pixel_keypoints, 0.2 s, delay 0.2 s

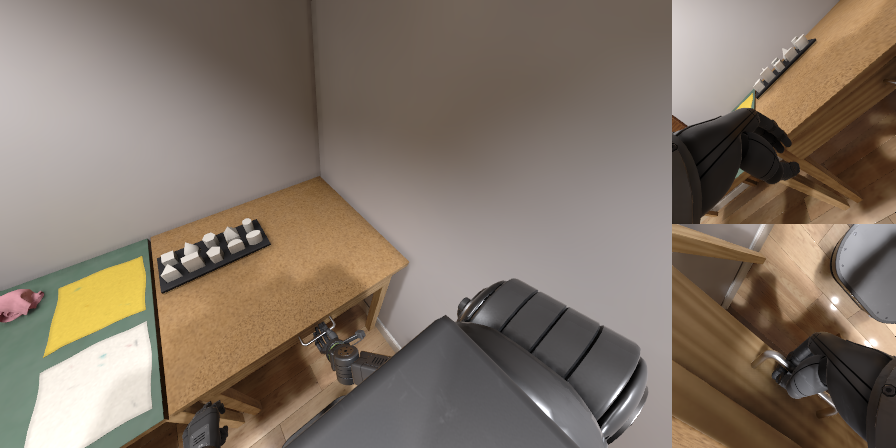R -46 346 767, -53 -50 68, 7 78 63, 0, tips 12 41 101, 18 42 105, 5 40 104, -10 40 100, -23 44 91. L -255 440 500, -9 57 81, 54 71 -44, 22, tips 12 -22 105, 18 -56 105, 3 -57 105, -11 -57 102, -23 -59 92. Base. Camera 1496, 0 -69 -72

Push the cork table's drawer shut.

R504693505484644504485649504t500507496i500491497m499497499r500502501l500500500 L365805500390810497383775503t500500500i500500500m500500500r500501500l500500500 B500500500
